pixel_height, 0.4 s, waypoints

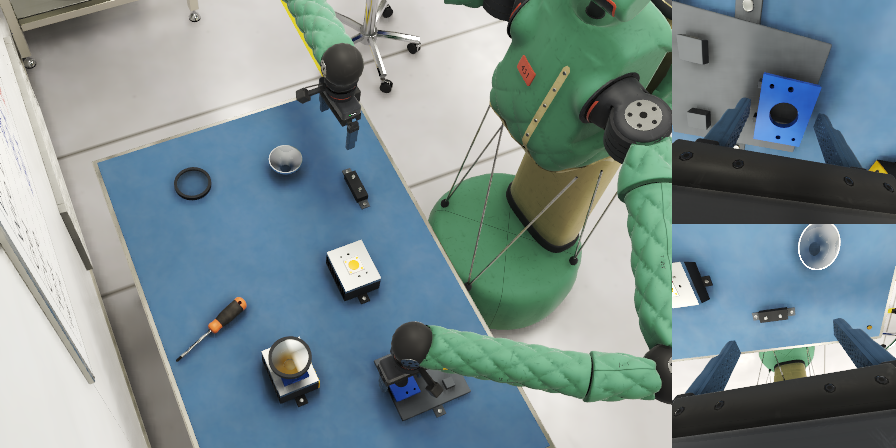R 79 1518 1133, 0 100 0, -49 0 87, 110. L 229 1732 608, 0 100 0, -91 0 -41, 76. Base. Camera 1766, 4 87 50, 100 -5 0

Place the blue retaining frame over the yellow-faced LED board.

R337124248500500500500 L400378034500500500475 B500500500
